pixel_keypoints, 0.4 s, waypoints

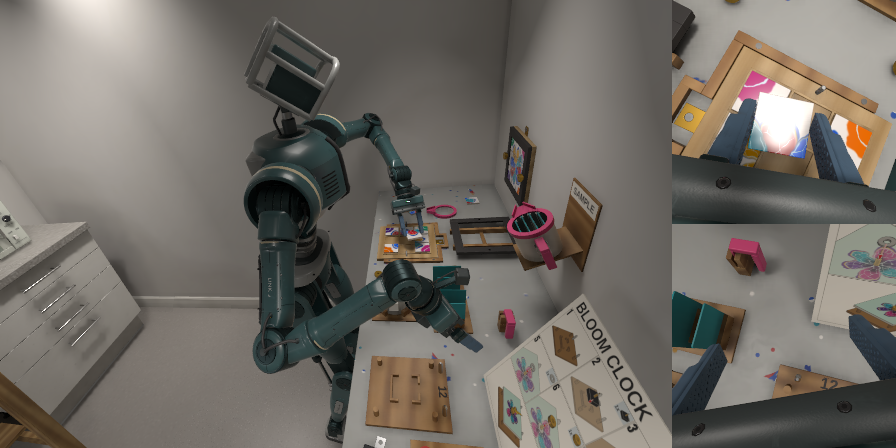R 264 215 706, 69 53 50, 24 48 -85, 110. L 274 27 1171, 19 98 -7, -98 19 1, 49. Base. Camera 751, -16 -84 -52

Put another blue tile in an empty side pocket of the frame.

R590613500 L566472500560523507577522496 B500500500
